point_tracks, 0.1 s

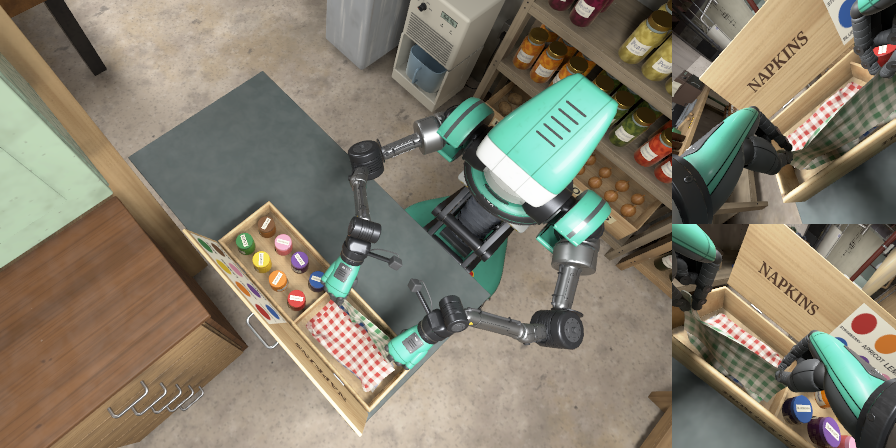R 19 193 1137, 0 50 86, -58 71 -41, 0, tips 15 43 125, 16 57 125, 7 45 62, -10 43 56, -22 42 51. L 143 318 1096, -12 41 90, 80 -50 34, 0, tips 12 -36 124, 18 -48 125, 6 -45 63, -10 -43 56, -22 -42 51. Base. Camera 1264, 5 -37 -93
0: (342.9, 278.5, 1.034)
1: (344.3, 293.4, 1.141)
2: (340.0, 299.3, 1.133)
3: (0.015, 0.043, 0.125)
4: (0.016, 0.057, 0.125)
5: (0.007, 0.045, 0.062)
6: (-0.010, 0.043, 0.056)
7: (-0.022, 0.042, 0.051)
10: (403.8, 340.7, 0.988)
11: (394.3, 346.3, 1.099)
12: (388.3, 351.0, 1.093)
13: (0.012, -0.036, 0.124)
14: (0.018, -0.048, 0.125)
15: (0.006, -0.045, 0.063)
16: (-0.010, -0.043, 0.056)
17: (-0.022, -0.042, 0.051)
base: (0.000, 0.000, 0.000)

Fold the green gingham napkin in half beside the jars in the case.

0: (341.5, 280.1, 1.035)
1: (343.1, 294.9, 1.142)
2: (338.7, 300.9, 1.134)
3: (0.016, 0.053, 0.120)
4: (0.017, 0.048, 0.122)
6: (-0.010, 0.044, 0.056)
7: (-0.021, 0.042, 0.051)
10: (402.5, 342.3, 0.989)
11: (392.9, 347.8, 1.100)
12: (387.0, 352.5, 1.094)
13: (0.016, -0.047, 0.121)
14: (0.019, -0.037, 0.119)
16: (-0.011, -0.043, 0.056)
